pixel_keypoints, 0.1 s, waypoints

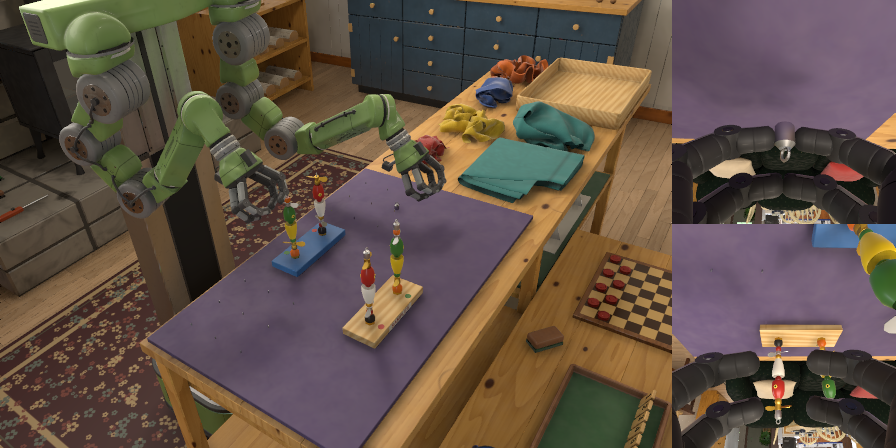R -136 -25 1212, 57 81 14, 55 -51 67, 30, tips 18 -23 131, 18 23 131, -18 23 131, -18 -23 131. L 250 -76 1441, 58 81 12, 57 -50 65, 10, tips 18 13 131, 18 -13 131, -18 -7 130, -18 6 130. Base. Camera 1679, -7 -82 -57

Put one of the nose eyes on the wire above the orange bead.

R401436484430513486443496483t500500500i500500500m500500500r500500500 L560392486588449484585454488t500500499i500503499m500502499r500499499 B501500500
